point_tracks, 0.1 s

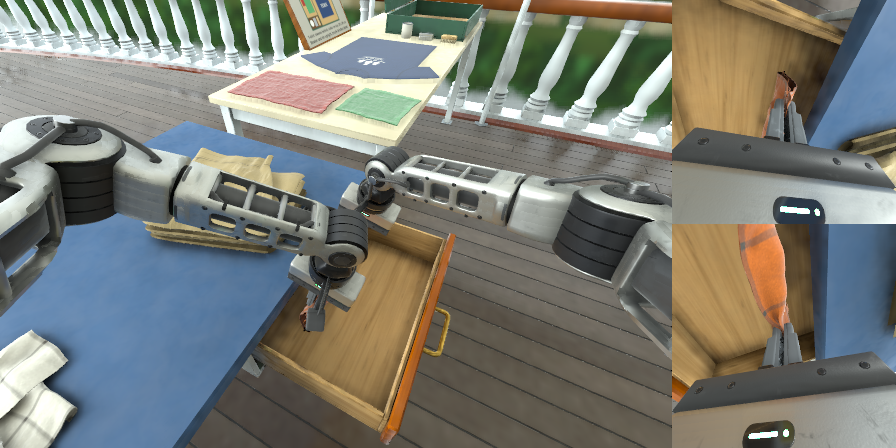R 46 23 648, -19 55 81, -87 -47 11, 3. L -38 142 530, -23 59 77, -87 -48 11, 4. Base. Head 2 45. Camera 1268, 0 -71 -71
0: (371.3, 200.6, 0.551)
1: (360.0, 235.6, 0.647)
2: (351.0, 230.8, 0.650)
10: (328.2, 269.6, 0.437)
11: (309.0, 296.8, 0.531)
12: (320.1, 303.4, 0.528)
base: (0.000, 0.000, 0.000)
head: (0.036, 0.787)

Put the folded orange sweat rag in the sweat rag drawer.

0: (370.8, 205.9, 0.561)
1: (359.4, 239.4, 0.658)
2: (351.3, 235.0, 0.660)
10: (326.0, 274.8, 0.448)
11: (308.3, 301.0, 0.542)
12: (317.7, 306.5, 0.539)
